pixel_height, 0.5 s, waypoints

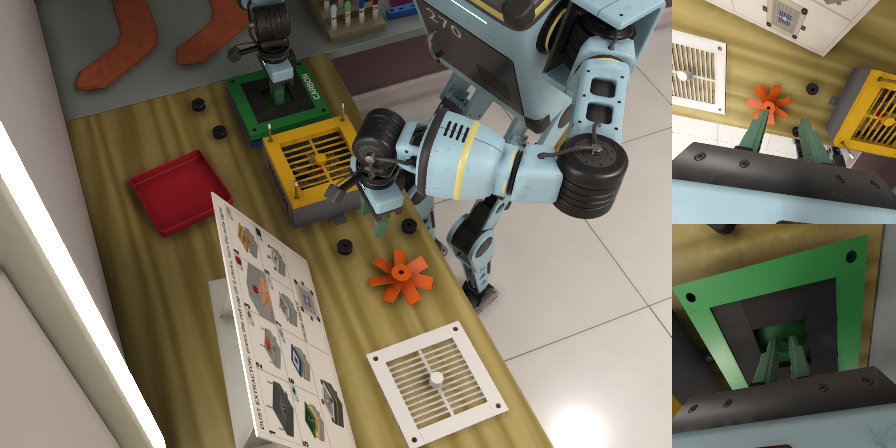R -130 1198 1231, 0 100 0, -38 -1 93, 15. L 68 1055 777, 0 100 0, -38 0 92, 43. Base. Camera 1240, 0 81 59, 100 0 0

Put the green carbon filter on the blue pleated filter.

R277096036501500500514 L372218186501501500500 B500500500
